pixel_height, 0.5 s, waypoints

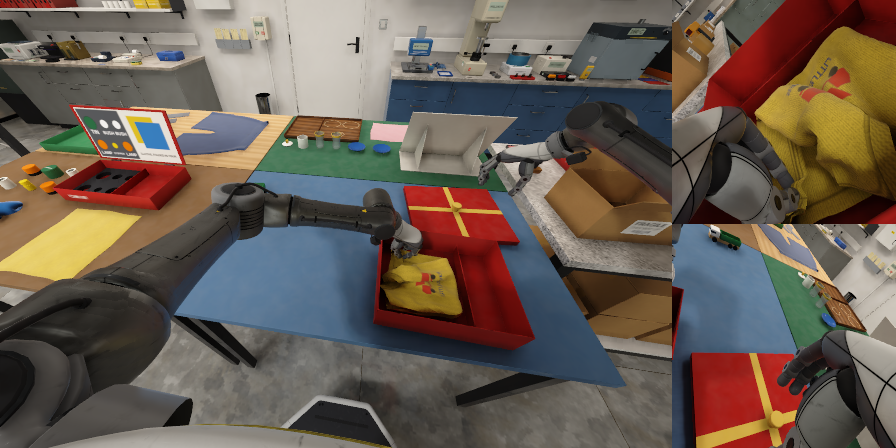R 481 404 546, 0 100 0, -69 0 73, 64, tips 12 11 134, 25 91 135, 6 91 135, -12 92 131. L 219 606 439, 2 100 10, -98 0 18, 0, tips 17 -42 132, 18 -58 133, 7 -47 75, -11 -44 66. Base. Head 9 46. Camera 627, 0 72 69, 100 0 0

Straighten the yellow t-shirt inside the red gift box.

R497185223500500500501t500500500i500500500m500500500r500501500 L403255019500501500500t502477490i504521490m500500495r500499495 B500500500 E500500
